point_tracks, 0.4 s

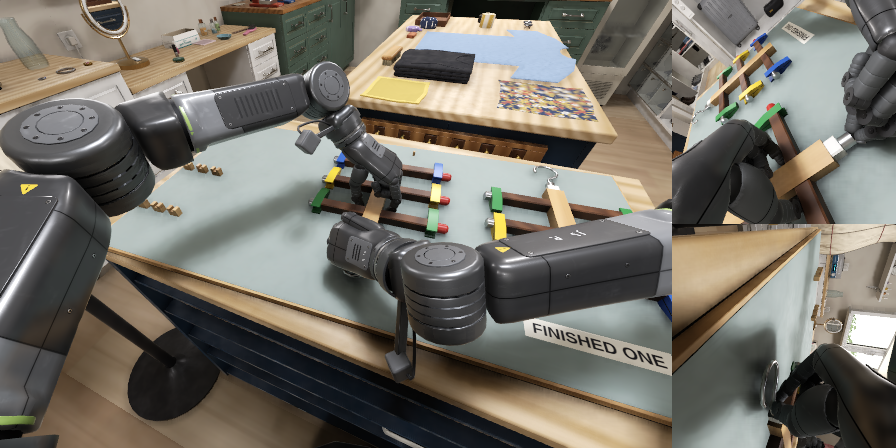R 43 34 463, 25 -9 96, -95 -21 23, 0, tips 15 42 123, 17 54 125, 6 44 69, -10 41 61, -21 40 56. L 74 -34 529, 2 69 72, -94 -23 24, 24, tips 14 -19 125, 14 -74 125, 6 -43 74, -10 -41 66, -21 -39 60. Base. Camera 391, -2 -70 -72
0: (345.6, 259.3, 0.347)
1: (366.6, 244.8, 0.460)
2: (355.0, 242.1, 0.465)
3: (0.015, 0.042, 0.123)
4: (0.017, 0.054, 0.125)
5: (0.006, 0.044, 0.069)
6: (-0.010, 0.041, 0.061)
7: (-0.021, 0.040, 0.056)
10: (379.4, 150.5, 0.442)
11: (362.3, 203.1, 0.534)
12: (384.9, 207.9, 0.524)
13: (0.014, -0.019, 0.125)
14: (0.014, -0.074, 0.125)
15: (0.006, -0.043, 0.074)
16: (-0.010, -0.041, 0.066)
17: (-0.021, -0.039, 0.060)
base: (0.000, 0.000, 0.000)

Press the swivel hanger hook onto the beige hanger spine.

0: (348.6, 251.7, 0.357)
1: (368.6, 239.4, 0.470)
2: (357.3, 236.8, 0.475)
3: (0.016, 0.046, 0.122)
4: (0.017, 0.050, 0.123)
6: (-0.010, 0.040, 0.061)
7: (-0.021, 0.039, 0.056)
10: (377.9, 156.1, 0.437)
11: (360.6, 208.3, 0.529)
12: (383.7, 213.5, 0.518)
13: (0.015, -0.019, 0.125)
14: (0.015, -0.074, 0.126)
